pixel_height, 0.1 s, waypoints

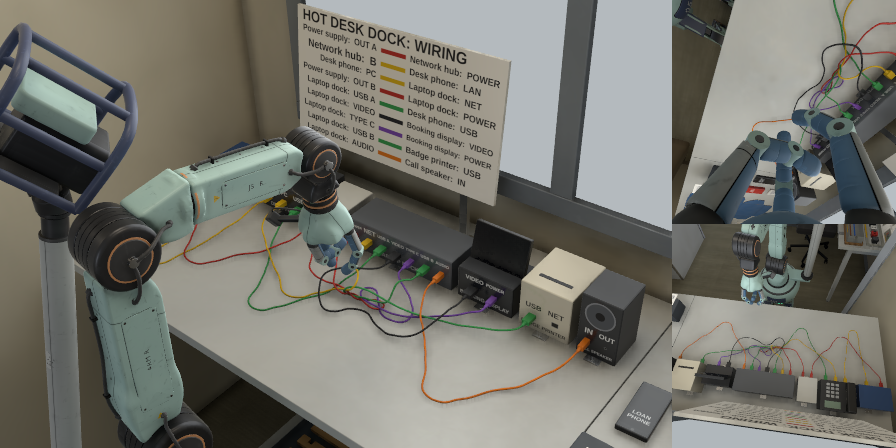R -67 954 1208, 8 99 10, 65 -13 75, 28, tips 0 29 102, 16 10 147, -17 9 147. Base. Camera 1179, -4 58 81, 100 7 0

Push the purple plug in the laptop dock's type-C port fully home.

R334266225500500500496t500454541i511506500m489506500 B500499500
